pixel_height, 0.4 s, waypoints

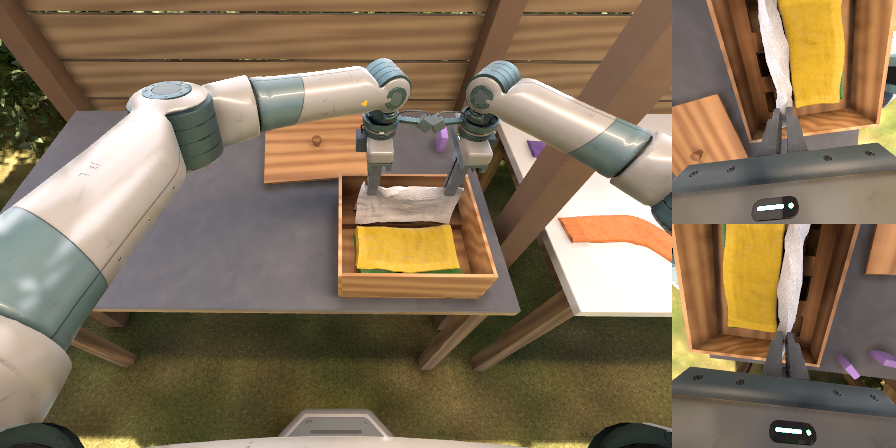R 267 588 520, 0 100 0, 2 0 100, 6. L 84 588 523, 0 100 0, -1 0 -100, 9. Base. Head 0 54. Camera 754, 0 82 58, 100 0 0

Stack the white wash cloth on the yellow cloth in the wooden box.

R452236117517500500501 L372235117516500500497 B500500500 E499500
